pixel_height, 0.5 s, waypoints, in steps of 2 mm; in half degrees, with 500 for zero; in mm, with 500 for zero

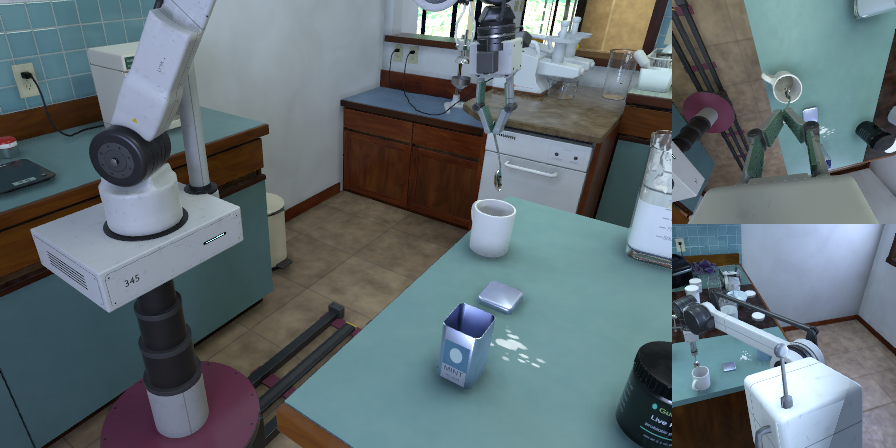R 297 286 896, 11 99 -9, 78 -14 -61, 2. Camera 1516, 0 48 88, 100 0 0

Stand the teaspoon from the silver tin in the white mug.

R490142601500500500498
